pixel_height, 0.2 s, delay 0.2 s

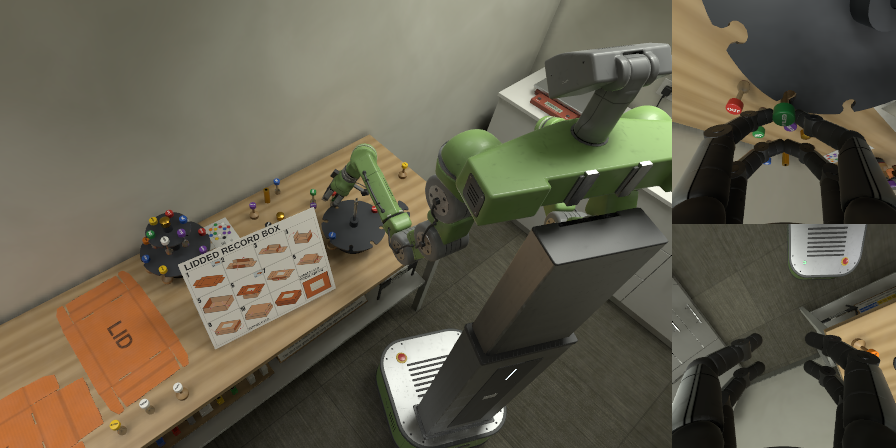R 680 1134 1059, 0 100 0, -97 0 -24, 46, tips 18 -31 146, 18 31 147, -18 31 147, -18 -31 147. L 28 1205 1051, -38 91 14, -35 0 -94, 16, tips 18 16 145, 18 -17 146, -18 -4 142, -18 5 142. Base. Camera 1324, 3 79 61, 100 -4 0

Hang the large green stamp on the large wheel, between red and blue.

R520187190500500500501t500500500i500500500m500500500r500500500 L332200112500500500485t500471484i500541474m500528481r500471481 B500500500
